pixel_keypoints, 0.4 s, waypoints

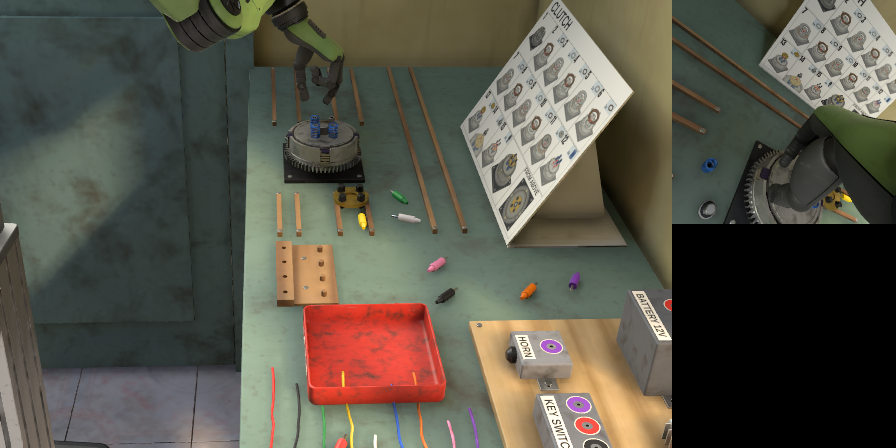R -35 -229 1711, -13 91 40, 99 15 -3, 12, tips 15 27 124, 15 66 125, 7 43 74, -10 40 66. Base. Camera 814, 3 -85 -53

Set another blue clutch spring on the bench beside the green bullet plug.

R492227472474327470486333462t500500500i500500500m500500500r499500500 B500500500
